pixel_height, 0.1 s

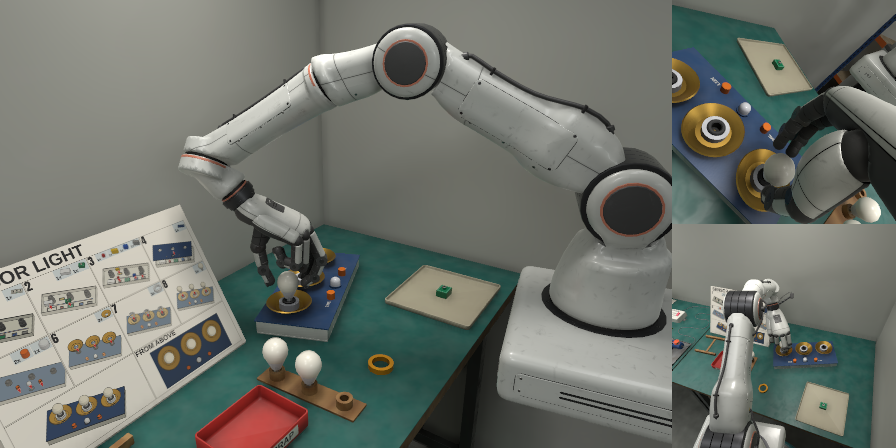R -106 488 922, 1 100 1, 100 -1 3, 52, tips 21 29 177, 34 103 178, 9 103 178, -14 58 93, -31 55 85. Base. Camera 594, 0 37 93, 100 1 0

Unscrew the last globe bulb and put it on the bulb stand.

R287276105499550500499t500500500m500500500r500500501l500500500 B500500500
